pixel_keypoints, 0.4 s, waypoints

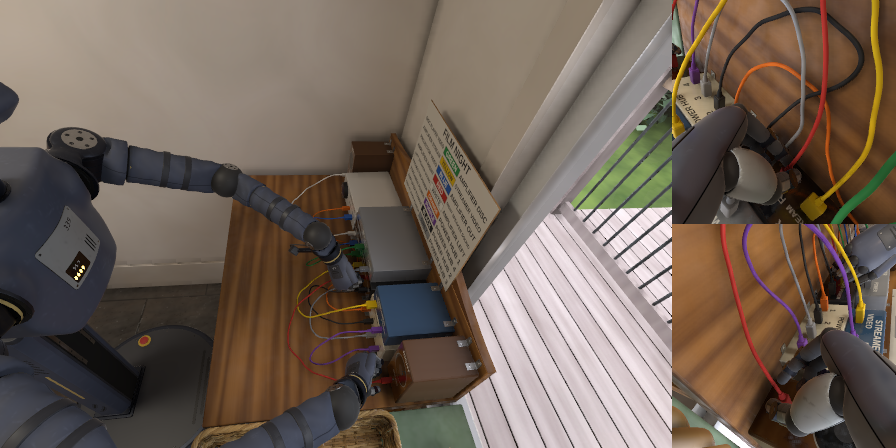R 93 380 788, 58 56 59, -14 -64 75, 8, tips 15 30 124, 15 64 126, 6 42 72, -10 42 64, -22 40 58. L 53 164 987, 53 15 84, -10 -97 23, 0, tips 17 -36 125, 16 -54 125, 6 -44 72, -10 -40 63, -21 -39 58. Base. Camera 870, 9 -67 -74

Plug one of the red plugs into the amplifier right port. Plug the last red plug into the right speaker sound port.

R510710504539743500536722506t501499500i500500500m500502502r500499501l500500501 L497577503517573502518583502t498496499i500501500m500500499r500500501l500500501 B500500501
